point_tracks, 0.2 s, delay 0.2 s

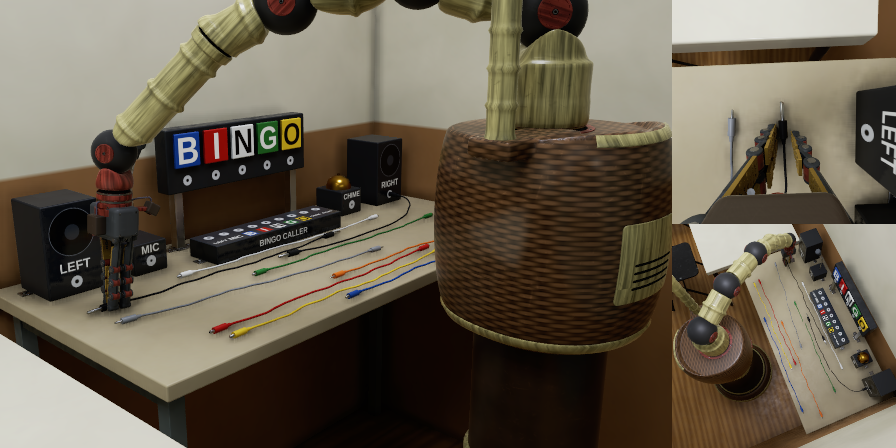R -424 139 1387, -6 98 20, -75 -18 64, 22. Base. Camera 1308, 0 -96 -27
0: (113.1, 234.4, 1.363)
1: (119.1, 298.4, 1.374)
2: (106.8, 293.1, 1.401)
base: (0.000, 0.000, 0.000)

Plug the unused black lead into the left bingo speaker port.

0: (113.9, 237.9, 1.366)
1: (116.5, 300.4, 1.383)
2: (110.8, 297.9, 1.396)
